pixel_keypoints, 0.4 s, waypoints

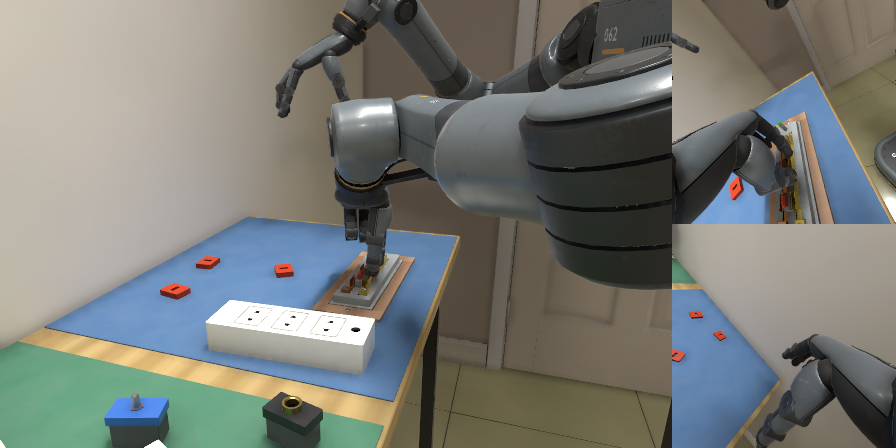R -37 -207 895, 1 95 30, -100 -1 8, 96, tips 17 -13 122, 29 106 123, 6 107 125, -18 107 121. L 53 51 705, 2 95 31, -5 31 -95, 7, tips 16 -29 124, 25 -61 125, 6 -45 63, -14 -43 56. Base. Camera 296, -1 -95 -30

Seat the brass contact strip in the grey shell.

R477223500 L534417491532549484534537492t501503500i501494500m500501507r500501505 B501500500
